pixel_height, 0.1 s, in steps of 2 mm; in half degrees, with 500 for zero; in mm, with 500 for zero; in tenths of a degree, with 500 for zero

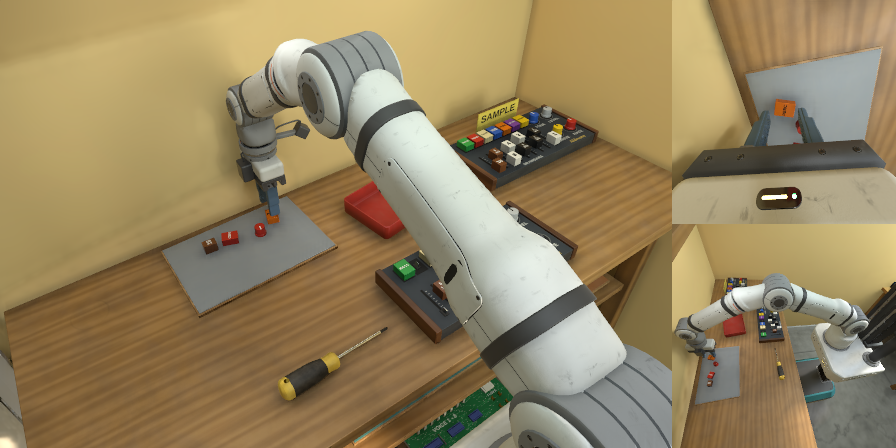R -172 639 801, 0 100 0, 48 0 -88, 40. Base. Camera 1541, -4 66 75, 100 6 0

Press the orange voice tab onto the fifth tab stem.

R268201451500523500500 B500500500
